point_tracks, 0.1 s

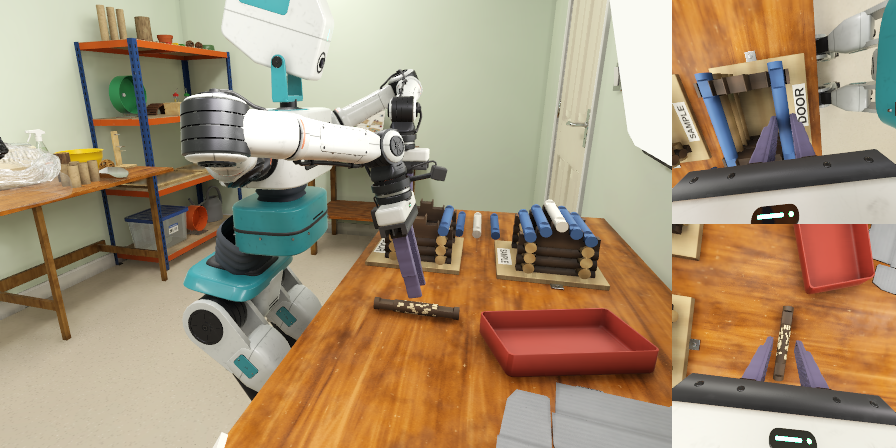R 148 113 798, 27 94 21, -31 29 -91, 40. L 166 -27 1107, 2 96 29, -95 -7 31, 23. Base. Camera 404, -2 -96 -29
0: (399.8, 223.1, 0.773)
1: (417.1, 277.4, 0.826)
2: (412.6, 291.0, 0.771)
10: (400.5, 166.1, 1.072)
11: (391.2, 212.0, 1.113)
12: (407.8, 213.0, 1.100)
base: (0.000, 0.000, 0.000)

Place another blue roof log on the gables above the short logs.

0: (399.8, 223.0, 0.773)
1: (417.0, 277.4, 0.826)
2: (412.4, 290.9, 0.771)
10: (400.5, 167.1, 1.073)
11: (392.3, 213.0, 1.113)
12: (406.6, 213.9, 1.102)
